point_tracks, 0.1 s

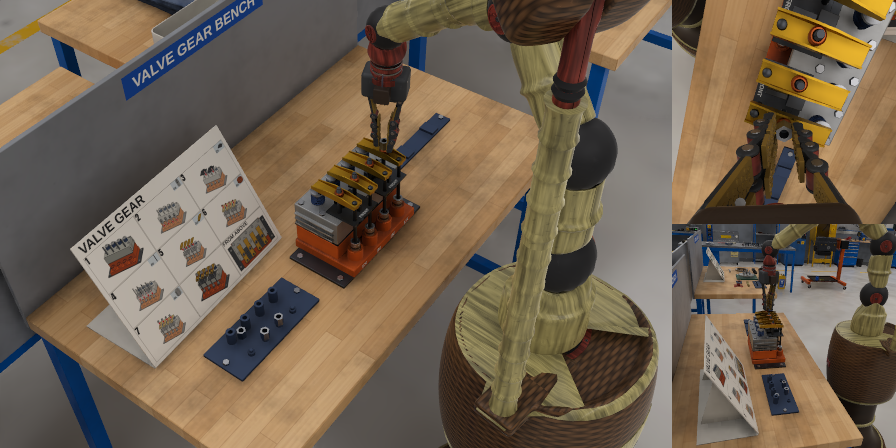R 102 -181 1861, 2 68 73, -97 -17 18, 16. Base. Camera 1451, -2 -69 -72
0: (384.6, 92.4, 1.774)
1: (391.6, 138.6, 1.858)
2: (374.8, 136.0, 1.864)
base: (0.000, 0.000, 0.000)

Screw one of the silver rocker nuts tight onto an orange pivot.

0: (384.4, 92.5, 1.774)
1: (389.6, 138.7, 1.858)
2: (376.6, 136.2, 1.864)
